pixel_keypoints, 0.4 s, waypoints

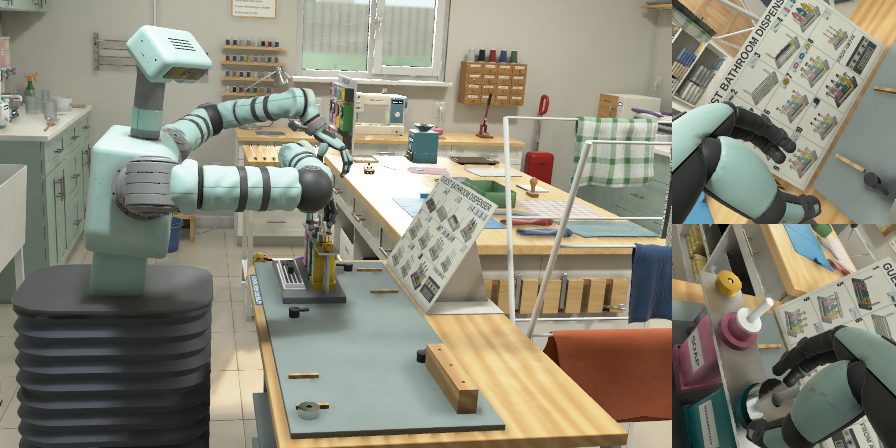R -41 2 1932, -4 97 23, 69 -14 71, 42, tips 13 12 104, 20 67 105, 5 67 106. L -8 -137 2056, -4 97 23, -98 -8 17, 41, tips 13 -13 104, 20 -66 106, 6 -66 105. Base. Camera 631, 5 -97 -24

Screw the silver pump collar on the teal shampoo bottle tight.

R485430499478503501488498499t500506500i500492500m500492499 L498354500485420500507423500t500500500i500500500m500500500 B500500500
